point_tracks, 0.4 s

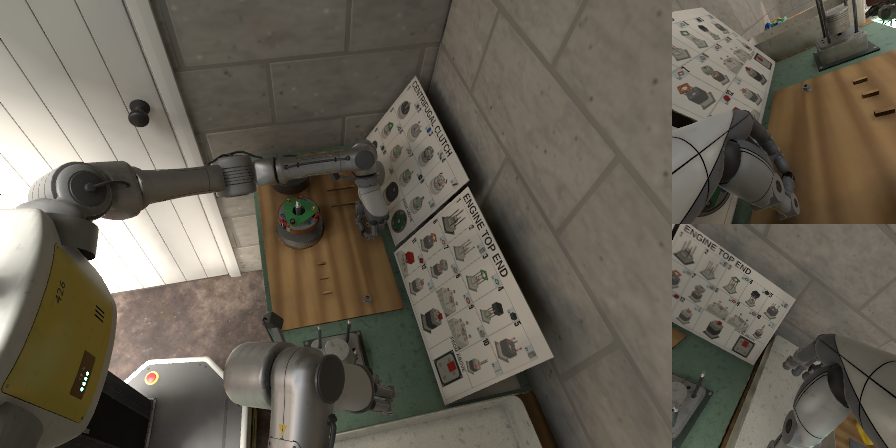R 14 282 695, -2 58 82, 100 -4 6, 104, tips 9 -10 133, 25 112 135, 7 113 135, -11 113 131. L 83 24 1231, -16 65 74, -53 -69 49, 0, tips 18 -39 122, 19 -62 124, 7 -47 76, -11 -43 68. Base. Camera 1041, 2 -57 -82
0: (347.3, 373.7, 0.597)
1: (306.1, 397.0, 0.691)
2: (381.0, 392.1, 0.699)
3: (0.009, -0.010, 0.133)
4: (0.025, 0.112, 0.135)
5: (0.007, 0.113, 0.135)
6: (-0.011, 0.113, 0.131)
10: (372.7, 203.0, 1.141)
11: (361.5, 228.9, 1.235)
12: (365.4, 233.7, 1.226)
13: (0.018, -0.039, 0.122)
14: (0.019, -0.062, 0.124)
15: (0.007, -0.047, 0.076)
16: (-0.011, -0.043, 0.068)
base: (0.000, 0.000, 0.000)

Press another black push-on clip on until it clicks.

0: (347.0, 373.8, 0.597)
1: (305.8, 397.0, 0.691)
2: (380.8, 392.1, 0.698)
10: (358.4, 187.0, 1.107)
11: (348.5, 216.8, 1.197)
12: (353.8, 220.7, 1.189)
13: (0.018, -0.042, 0.121)
14: (0.019, -0.059, 0.123)
15: (0.007, -0.047, 0.074)
16: (-0.011, -0.044, 0.065)
